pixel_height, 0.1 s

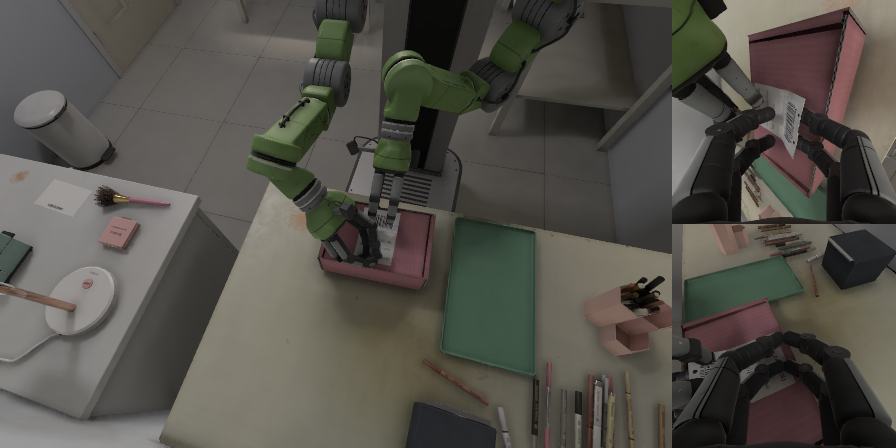R 15 592 233, 60 66 -44, -59 0 -81, 0, tips 18 -6 146, 18 7 146, -18 6 144, -18 -7 145. L 47 592 323, -18 72 -67, 14 70 70, 24, tips 18 22 146, 18 -18 147, -18 -18 146, -18 19 146. Base. Camera 691, -7 89 45, 100 8 0

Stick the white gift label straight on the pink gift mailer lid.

R367256090501500500501t500502499i500496498m500498500r500503499 L381210099507500498492t500496499i500508497m500506498r500496499 B500500500
